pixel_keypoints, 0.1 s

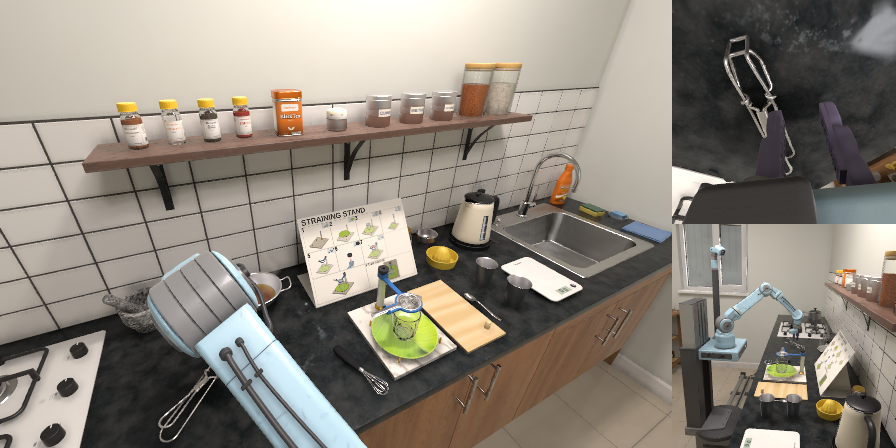R -279 321 754, -1 88 48, 94 17 -30, 28. Base. Camera 731, 0 -88 -48

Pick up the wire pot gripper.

R378640500379687501395695501 B500546500
